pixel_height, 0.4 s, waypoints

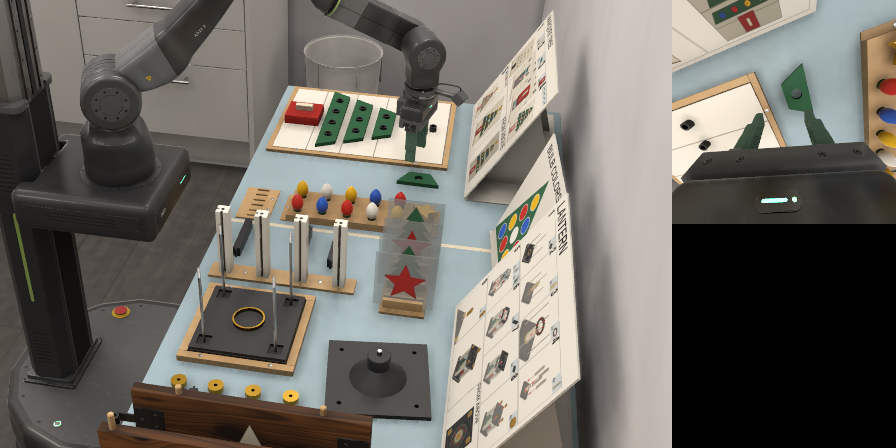R 192 977 1685, 0 100 0, -40 0 -91, 58. Base. Camera 1041, 1 57 82, 100 -2 0

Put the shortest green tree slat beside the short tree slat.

R420156062499476500500 B500500500
